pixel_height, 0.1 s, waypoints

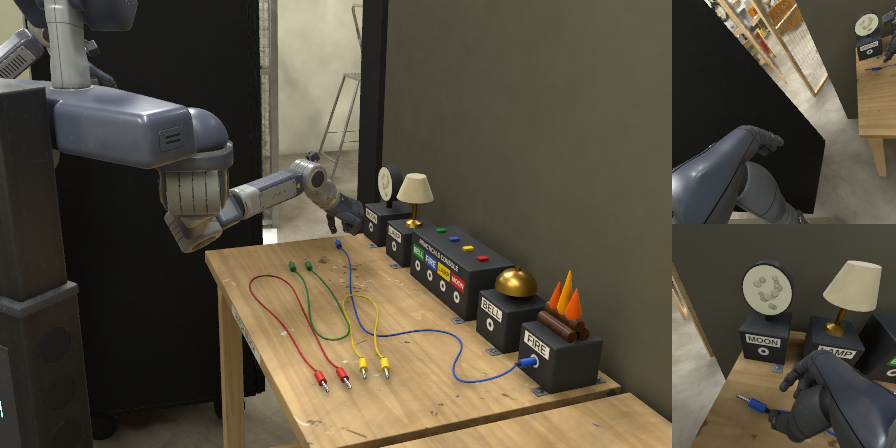R 28 612 1708, -12 87 49, 98 3 19, 15, tips 15 26 124, 15 68 126, 7 44 74, -10 40 66, -22 39 59. L -541 333 1673, 0 100 0, -51 0 -86, 96, tips 15 12 123, 21 -106 124, 4 -106 125, -13 -107 122, -28 -104 102. Base. Camera 676, 1 33 94, 100 -2 0

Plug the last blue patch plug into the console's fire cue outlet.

R341229060500500500501t500500500i500501500m500500500r500500500l500500500 L101116344500500500500 B500500500
